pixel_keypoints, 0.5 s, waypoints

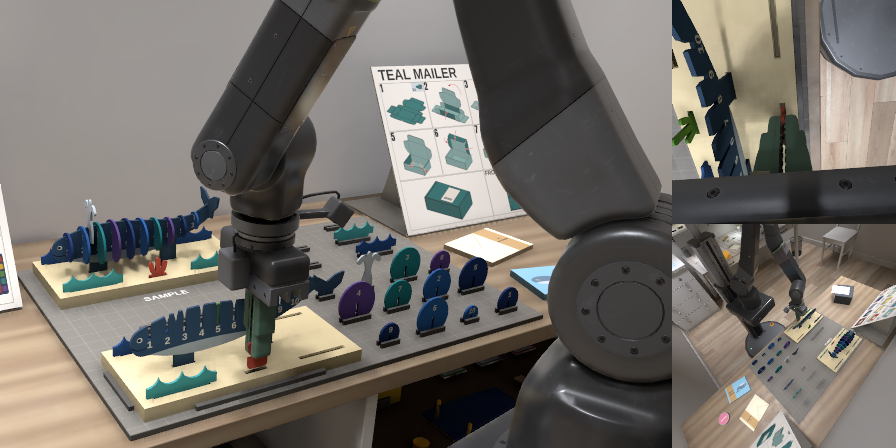R -85 129 863, -9 93 35, 57 33 -75, 2. Base. Camera 487, 9 -93 -35

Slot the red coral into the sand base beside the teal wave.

R427540505417685503425697507 B500500500
